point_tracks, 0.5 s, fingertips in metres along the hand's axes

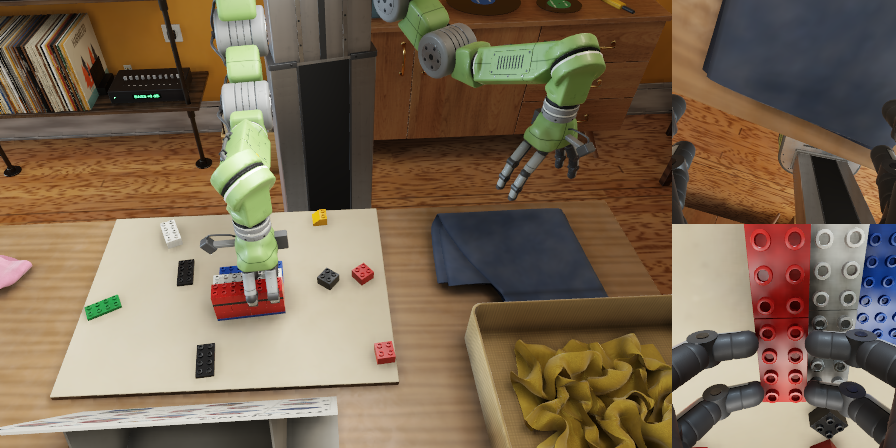R -129 116 949, 3 72 69, -12 -69 72, 26, tips 19 -22 129, 18 20 129, -18 20 129, -18 -21 129. L 403 -92 1044, 2 71 71, -90 31 -29, 126, tips 18 74 147, 18 -74 147, -18 -74 147, -18 74 147. Base. Camera 824, -2 -71 -71
0: (254.9, 240.9, 0.866)
1: (264.5, 296.7, 0.932)
2: (264.0, 276.9, 0.966)
3 thumb: (0.019, -0.022, 0.129)
4 index: (0.018, 0.020, 0.129)
5 middle: (-0.018, 0.020, 0.129)
6 ring: (-0.018, -0.021, 0.129)
10: (552.6, 127.1, 0.960)
11: (506.7, 187.9, 1.023)
12: (564.4, 166.9, 1.066)
13 thumb: (0.018, 0.074, 0.147)
14 index: (0.018, -0.074, 0.147)
15 middle: (-0.018, -0.074, 0.147)
16 ring: (-0.018, 0.074, 0.147)
base: (0.000, 0.000, 0.000)

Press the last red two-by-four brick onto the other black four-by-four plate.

0: (254.3, 239.5, 0.863)
1: (264.4, 298.4, 0.925)
2: (263.8, 272.8, 0.968)
3 thumb: (0.019, -0.029, 0.130)
4 index: (0.018, 0.028, 0.129)
5 middle: (-0.018, 0.028, 0.130)
6 ring: (-0.018, -0.028, 0.130)
10: (552.6, 126.9, 0.959)
11: (506.7, 187.7, 1.023)
12: (564.4, 166.7, 1.065)
